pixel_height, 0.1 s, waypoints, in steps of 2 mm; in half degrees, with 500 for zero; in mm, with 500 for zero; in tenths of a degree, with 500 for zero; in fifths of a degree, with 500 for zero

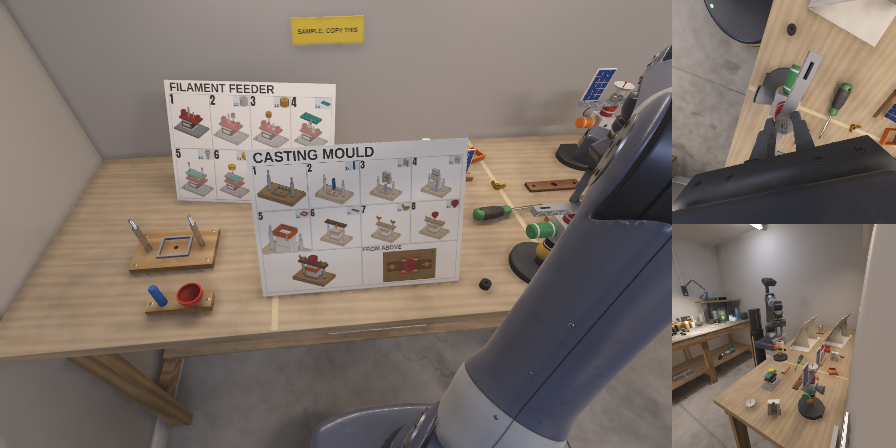R 453 404 436, 1 100 1, -71 0 70, 24. Base. Head -5 47. Camera 1510, 0 73 68, 100 0 0

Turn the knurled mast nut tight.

R586199553501588501491 B500501500 E504499
